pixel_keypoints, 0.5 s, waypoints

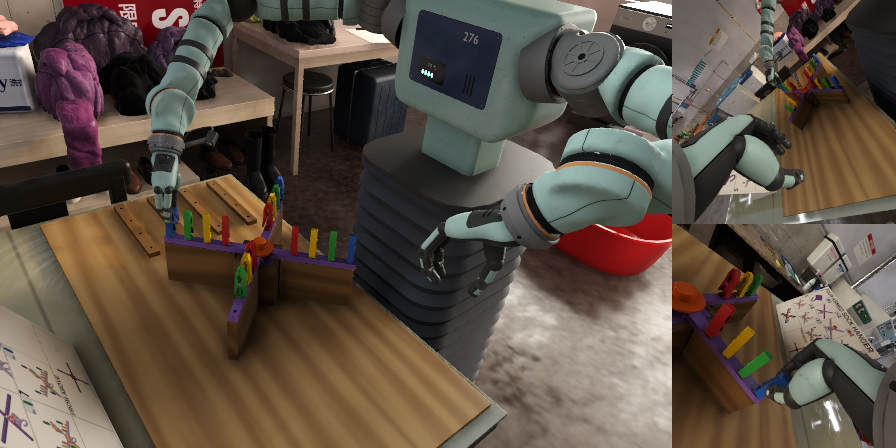R -314 -17 946, -10 86 49, 2 50 -87, 6, tips 15 26 105, 13 51 106, 5 37 54. L 140 64 581, -10 82 56, 85 36 -39, 31, tips 12 -18 104, 18 -61 105, 4 -62 105. Base. Camera 703, 9 -83 -55

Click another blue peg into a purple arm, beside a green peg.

R330398500335482498333490503t498505499i501492498m500501499 L646449500t500500500i500501500m500500500 B500500500
